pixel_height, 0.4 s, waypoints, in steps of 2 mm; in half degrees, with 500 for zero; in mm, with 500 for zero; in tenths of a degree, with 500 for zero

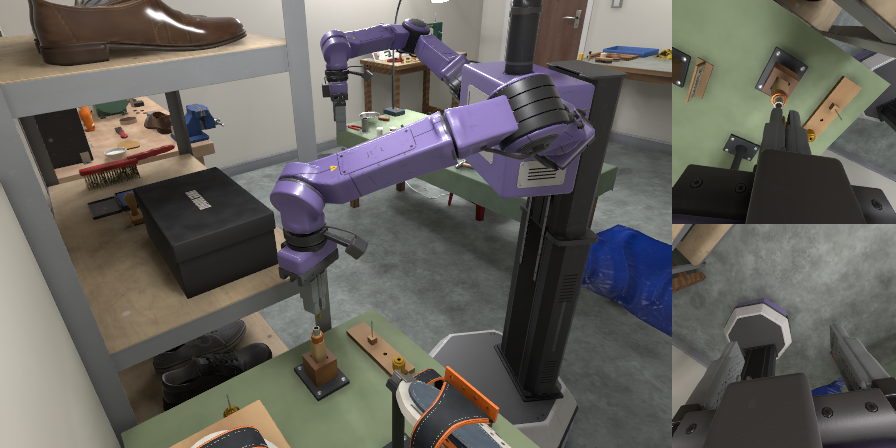R -11 378 1332, 0 100 0, -8 0 100, 94. L -66 484 607, 1 100 0, 60 -1 80, 6. Base. Camera 1454, -3 48 88, 100 6 0

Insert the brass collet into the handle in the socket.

R339121538 L311306482500500502494 B500500500
